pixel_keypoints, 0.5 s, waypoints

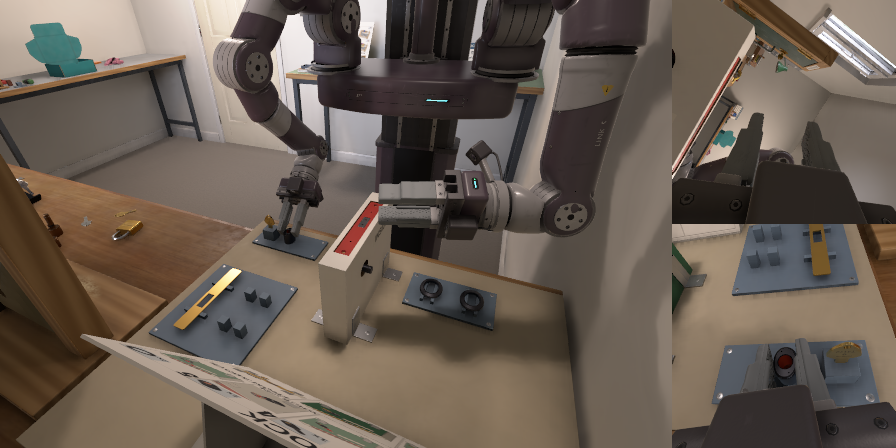R -109 12 789, -22 91 -36, -96 -13 26, 24. L 72 -26 479, -99 -2 13, -10 -54 -83, 40. Base. Camera 491, -3 -83 -56

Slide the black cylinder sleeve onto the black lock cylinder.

R464417386463485352456490355 L638472500 B500500500
